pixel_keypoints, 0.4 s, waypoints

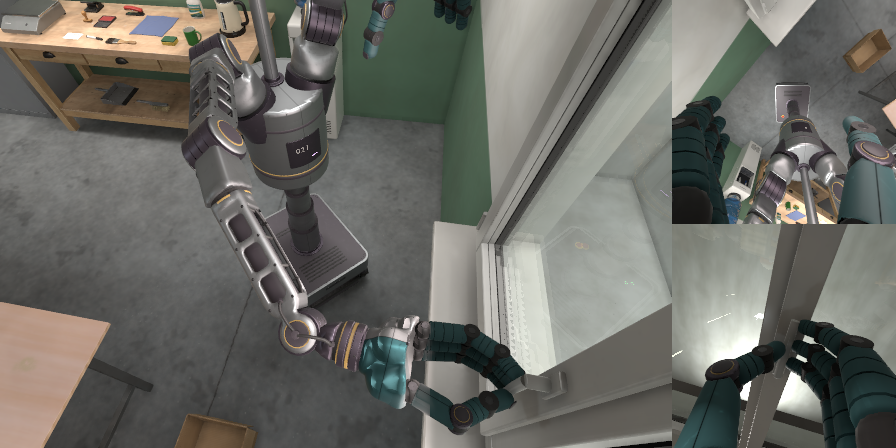R 269 274 604, 95 22 -23, 31 -61 72, 9, tips 0 -12 227, 37 35 239, 0 25 236, -37 15 234. L 175 -442 829, 4 57 82, -83 48 -29, 202, tips 0 120 232, 37 -117 234, 0 -117 234, -37 -117 234. Camera 2211, -4 -57 -82

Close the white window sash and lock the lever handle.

R587712505657766502659735501t500498500i500501500m500501500r500500499 L584130496537236497612188497
